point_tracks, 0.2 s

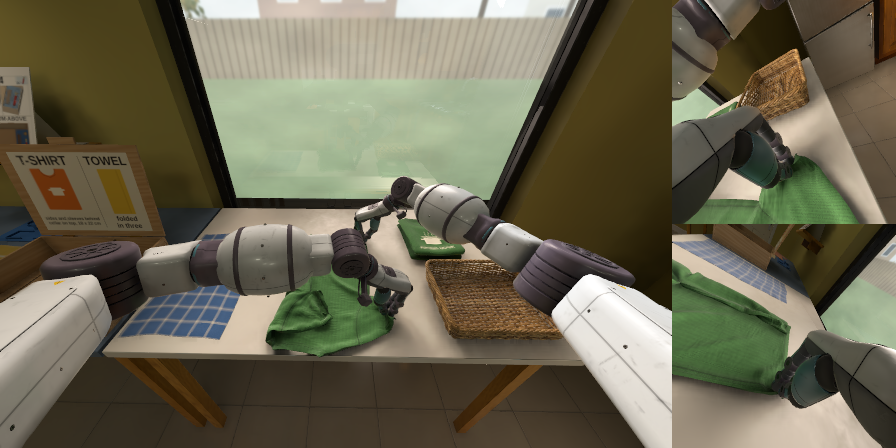R 113 55 887, -4 81 58, -94 -22 25, 0, tips 21 57 151, 35 58 154, 6 60 154. L 146 236 624, 1 82 57, -96 17 -23, 0, tips 21 -48 153, 32 -62 155, 6 -61 154. Base. Head 0 35. Camera 581, 0 -82 -57
0: (367.2, 211.5, 0.818)
1: (366.0, 237.6, 0.885)
2: (361.1, 236.4, 0.890)
3: (0.021, 0.057, 0.151)
4: (0.035, 0.058, 0.154)
5: (0.006, 0.060, 0.154)
10: (393.3, 278.6, 0.555)
11: (384.1, 308.6, 0.622)
12: (390.6, 306.8, 0.626)
13: (0.021, -0.048, 0.153)
14: (0.032, -0.062, 0.155)
15: (0.006, -0.061, 0.154)
base: (0.000, 0.000, 0.000)
head: (0.000, 0.609)

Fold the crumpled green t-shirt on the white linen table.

0: (366.6, 209.2, 0.813)
1: (365.4, 235.7, 0.880)
2: (360.5, 234.4, 0.886)
3: (0.024, 0.078, 0.142)
4: (0.029, 0.046, 0.148)
5: (0.006, 0.053, 0.150)
10: (389.3, 273.8, 0.548)
11: (381.9, 304.7, 0.615)
12: (388.6, 302.9, 0.619)
13: (0.024, -0.075, 0.142)
14: (0.028, -0.043, 0.146)
15: (0.006, -0.054, 0.150)
